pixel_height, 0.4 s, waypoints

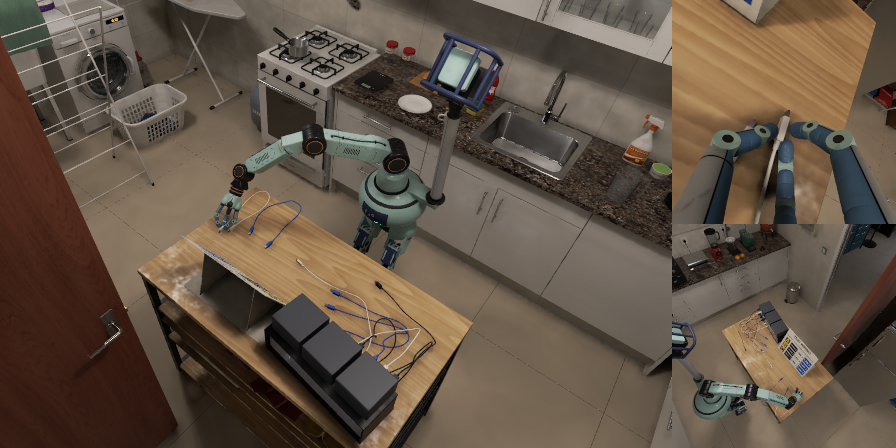R -405 1556 1454, -35 75 -56, -84 1 54, 13, tips 0 -16 147, 15 8 147, -8 7 145. Base. Camera 1574, 4 72 69, 100 -6 0

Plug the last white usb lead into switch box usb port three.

R222226011499500500498t500500500i492496500m495500502 B500500500
